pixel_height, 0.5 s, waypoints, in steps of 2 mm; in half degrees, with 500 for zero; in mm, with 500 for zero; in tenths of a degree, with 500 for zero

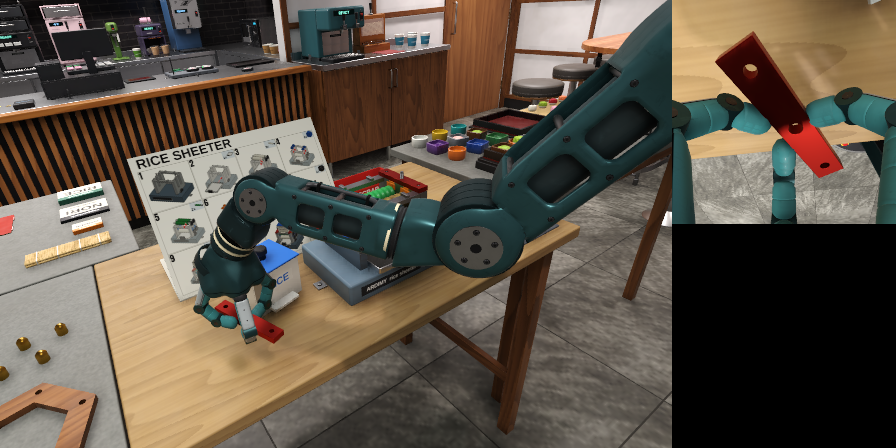R -177 447 484, 0 100 0, 100 0 -9, 26, tips 0 -19 134, 23 13 137, -17 10 135. Base. Camera 1311, -3 48 87, 100 7 0

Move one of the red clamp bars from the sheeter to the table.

R222379402500485500485t500503498i484491492m509495494 B500500500
